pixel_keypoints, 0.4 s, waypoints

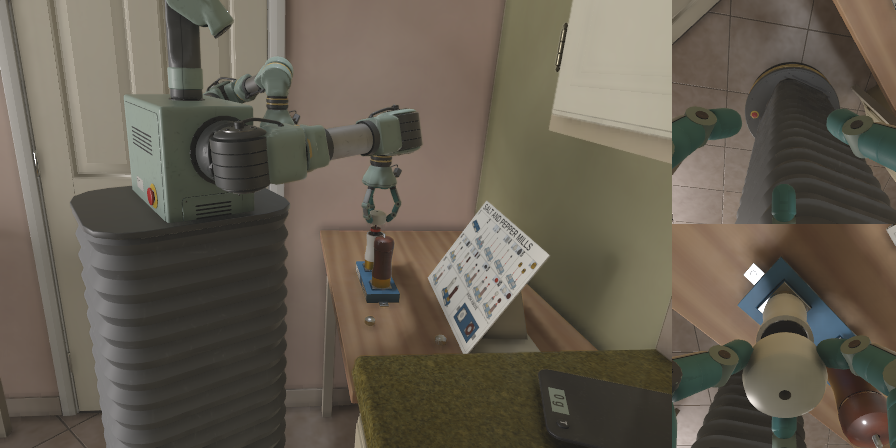R 117 -23 1358, -5 95 32, 34 32 -88, 48, tips 0 -31 146, 28 16 146, -28 16 146. L -165 -173 1336, -4 95 32, 100 4 1, 65, tips 0 40 146, 35 -20 146, -35 -20 146. Base. Camera 605, 4 -94 -33

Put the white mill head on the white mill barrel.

R543433503536488498543497508t500512496i484491494m516491494 L441343500457408500424407500t500500500i500500500m499500500 B500500500
